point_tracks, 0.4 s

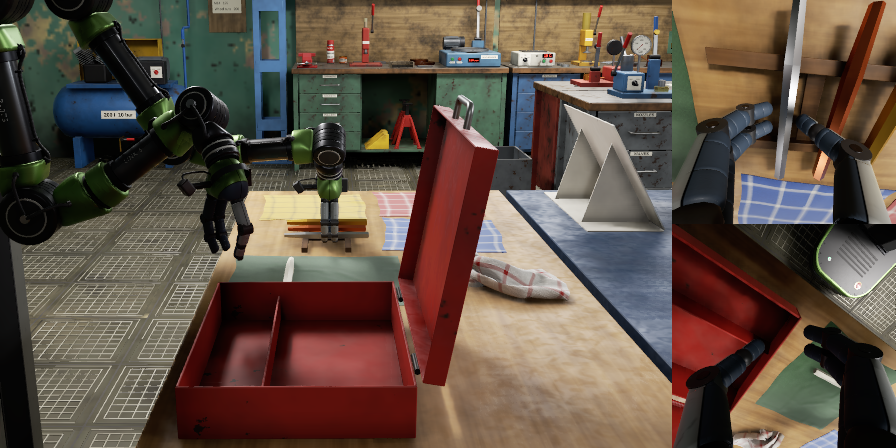R -183 39 1359, 0 97 26, -63 -20 75, 43, tips 0 -30 145, 12 30 147, -12 30 147. L -15 22 1871, 0 96 26, 0 -26 96, 25, tips 0 22 145, 12 -21 147, -12 -20 147. Base. Camera 545, 0 -96 -27
0: (225.4, 177.2, 1.328)
1: (237.9, 250.0, 1.335)
2: (218.6, 241.8, 1.383)
3: (0.000, -0.030, 0.145)
4: (0.012, 0.030, 0.147)
5: (-0.012, 0.030, 0.147)
10: (328.6, 182.7, 1.839)
11: (328.7, 229.7, 1.893)
12: (328.7, 235.0, 1.849)
13: (0.000, 0.022, 0.145)
14: (0.012, -0.021, 0.147)
15: (-0.012, -0.020, 0.147)
base: (0.000, 0.000, 0.000)

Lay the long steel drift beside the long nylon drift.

0: (225.3, 177.3, 1.327)
1: (237.9, 250.0, 1.335)
2: (218.6, 241.8, 1.382)
3: (0.000, -0.031, 0.145)
4: (0.012, 0.029, 0.146)
5: (-0.012, 0.029, 0.146)
10: (328.6, 182.7, 1.839)
11: (328.7, 230.5, 1.886)
12: (328.7, 234.1, 1.856)
13: (0.000, 0.015, 0.145)
14: (0.012, -0.012, 0.147)
15: (-0.012, -0.012, 0.147)
